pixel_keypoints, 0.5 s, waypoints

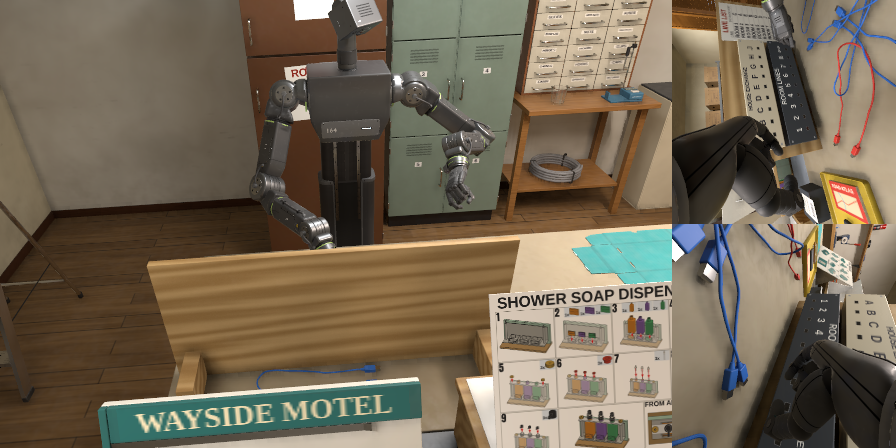R 5 202 1414, -17 96 -22, 97 12 -23, 16, tips 14 19 91, 14 59 91, 5 37 63, -8 34 56, -18 33 51. L 383 -51 1475, 53 84 -8, 72 -40 57, 16, tips 14 -20 91, 14 -60 91, 6 -36 62, -8 -34 55, -18 -33 50. Base. Camera 1019, -4 -84 -54

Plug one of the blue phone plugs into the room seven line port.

R514565510501625509516628509t500500500i500500500m500500500r500500500l500500500 L607422500633468502624477498t500500500i500499500m500500500r500500499l500500499 B500500500
